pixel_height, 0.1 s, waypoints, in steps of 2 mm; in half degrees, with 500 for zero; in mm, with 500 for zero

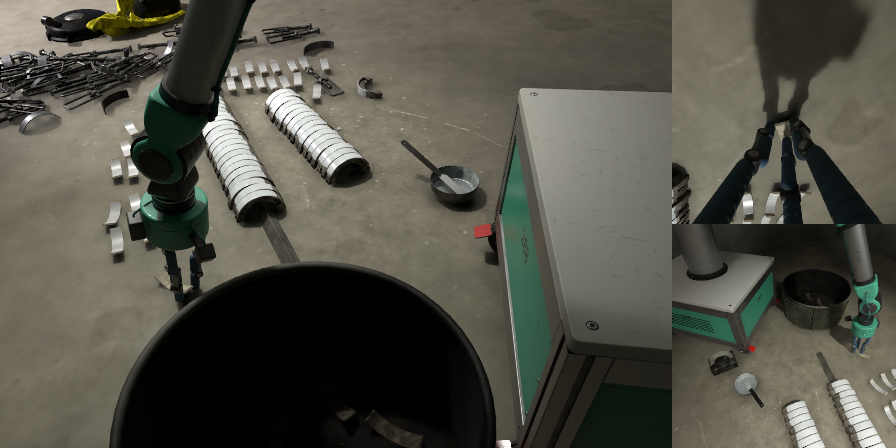R -302 698 651, -17 99 4, -11 2 -99, 26. Camera 719, -3 66 75, 100 4 0

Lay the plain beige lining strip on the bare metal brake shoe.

R179276020500501502498
